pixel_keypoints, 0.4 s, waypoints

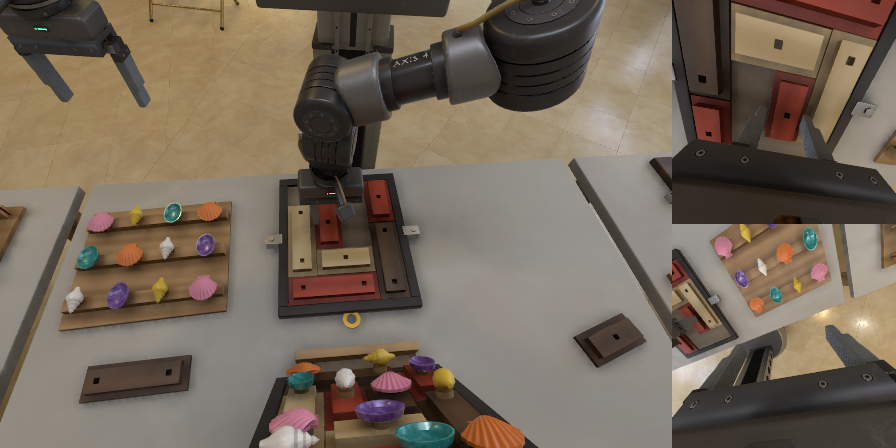R -346 -192 505, -1 54 84, -100 -8 4, 110. L -11 -14 684, -1 54 84, -100 4 -4, 47. Camera 1393, 1 -54 -84

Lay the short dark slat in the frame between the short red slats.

R210175499309309499225301499 L583468414551519436586532417
